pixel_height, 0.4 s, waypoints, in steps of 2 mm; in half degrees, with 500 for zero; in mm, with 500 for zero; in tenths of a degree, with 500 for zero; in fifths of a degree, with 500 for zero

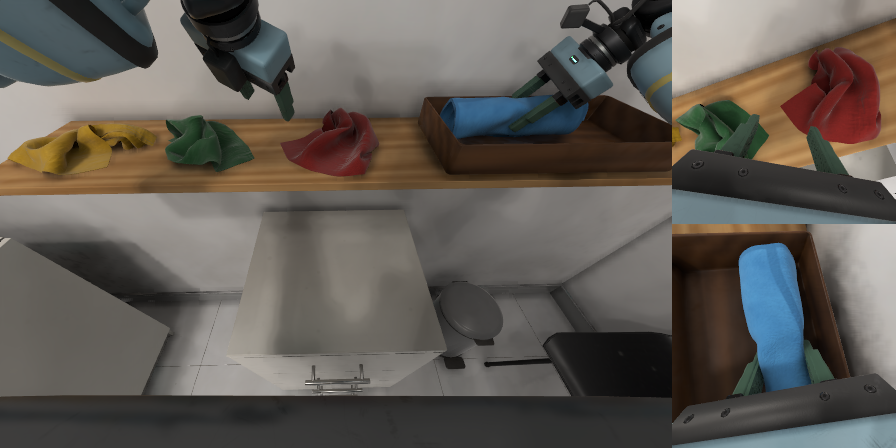R 366 205 479, -48 85 20, -3 -25 97, 47. L -110 141 386, 1 83 56, 86 28 -42, 67. Base. Head 0 49. Camera 1323, 0 75 66, 100 0 0

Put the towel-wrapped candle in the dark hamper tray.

R509115557498500500493 L266099591 B500500500 E500499
